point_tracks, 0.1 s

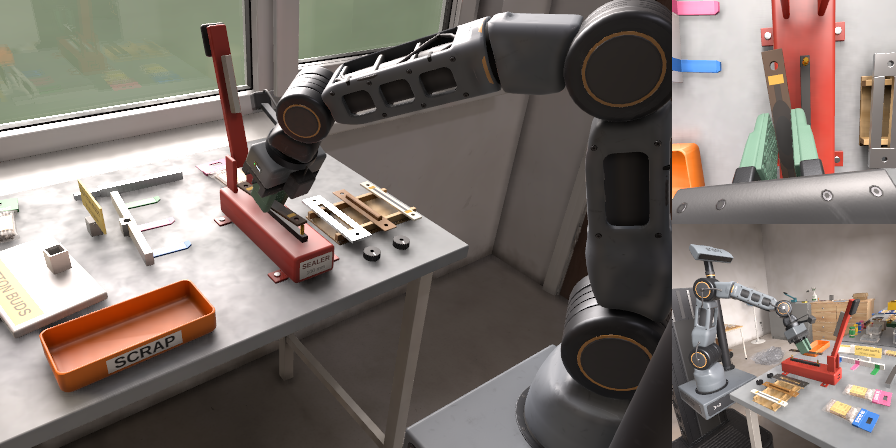R -98 -42 827, -36 55 75, 73 -33 59, 17. Camera 504, 5 -85 -53
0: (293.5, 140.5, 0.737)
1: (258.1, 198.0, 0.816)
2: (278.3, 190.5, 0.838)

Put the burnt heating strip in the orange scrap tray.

0: (275.7, 146.7, 0.713)
1: (241.2, 207.5, 0.789)
2: (250.9, 201.9, 0.803)
